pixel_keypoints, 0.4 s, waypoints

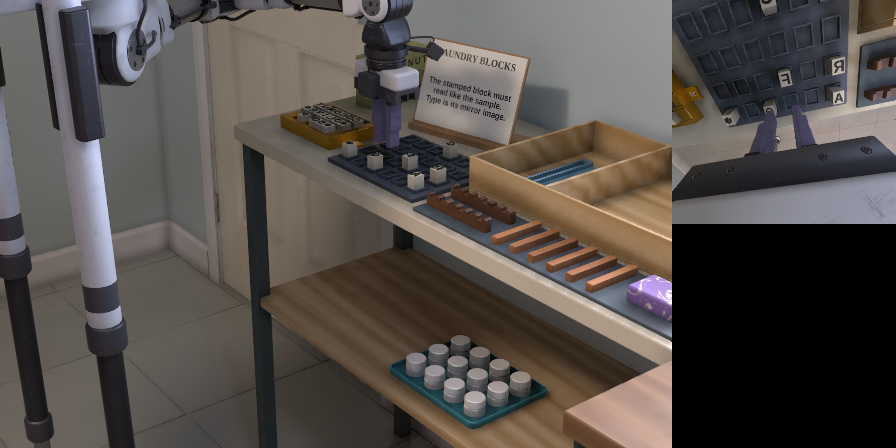R 81 -140 1810, 2 91 41, 57 32 -75, 23. Base. Camera 690, -2 -91 -41

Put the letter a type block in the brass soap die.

R575289467566393468583404467 B500500500
